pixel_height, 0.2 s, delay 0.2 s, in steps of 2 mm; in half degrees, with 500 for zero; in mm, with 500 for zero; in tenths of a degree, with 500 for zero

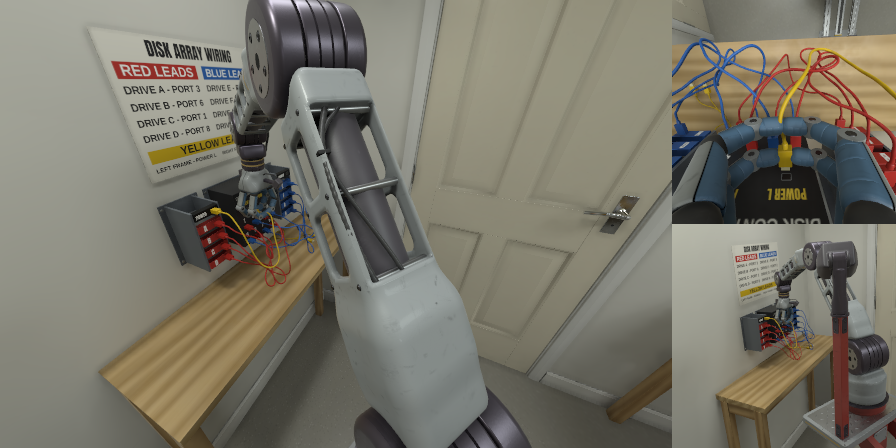R -229 348 636, -5 100 4, -45 1 -89, 0, tips 19 -6 129, 18 5 129, -18 14 130, -18 -12 130. Base. Camera 1414, 0 51 86, 100 0 0

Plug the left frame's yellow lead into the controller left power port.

R258213533500500500501t499516488i500475481m500474481r500526481
